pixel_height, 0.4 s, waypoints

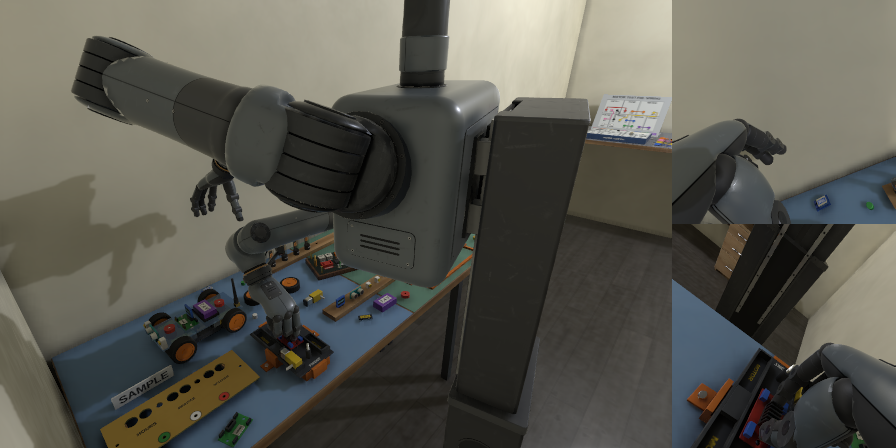R -134 574 652, 0 100 -1, 68 -1 -74, 2, tips 23 31 125, 25 64 126, 6 35 77, -12 33 68. L -309 366 880, 0 100 0, 86 0 -51, 96, tips 17 13 122, 29 -106 123, 6 -107 125, -18 -107 121. Base. Camera 632, -1 42 91, 100 4 0

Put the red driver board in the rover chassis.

R285335053500500500498t502518494i498482494m500500499r500500500 L222211267
